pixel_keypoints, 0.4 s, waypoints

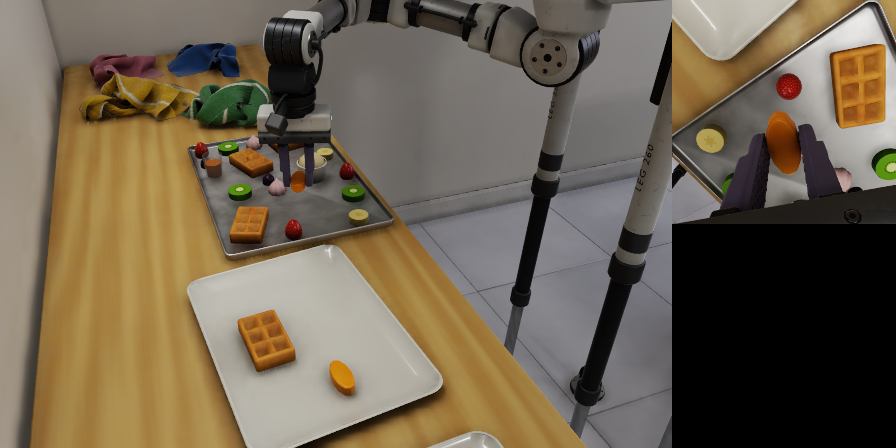R -62 -76 991, 2 83 56, -100 1 2, 26. Base. Camera 583, -2 -84 -55

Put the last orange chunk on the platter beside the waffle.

R464415373482521386455526377 B500500500
